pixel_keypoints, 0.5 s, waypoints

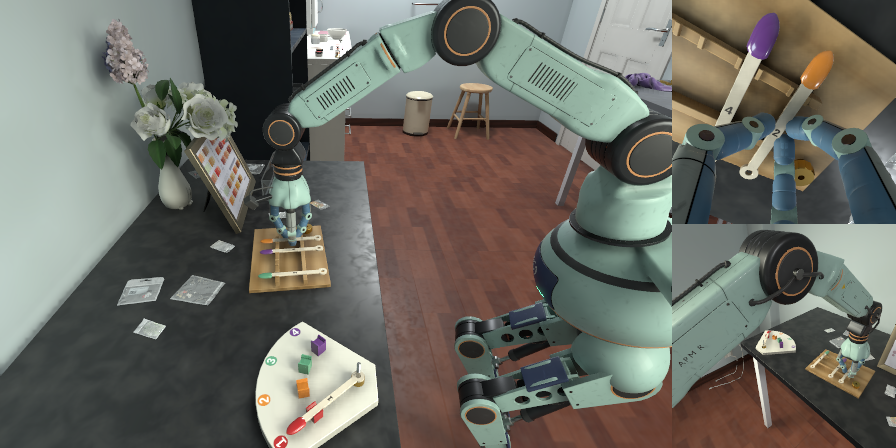R -100 26 877, -1 85 53, -13 -53 84, 9, tips 0 -17 147, 9 5 147, -9 5 147. Base. Camera 1256, 1 -85 -53

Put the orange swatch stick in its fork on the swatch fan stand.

R451430485455507489455498483t500505498i500497499m498498500 B500500500
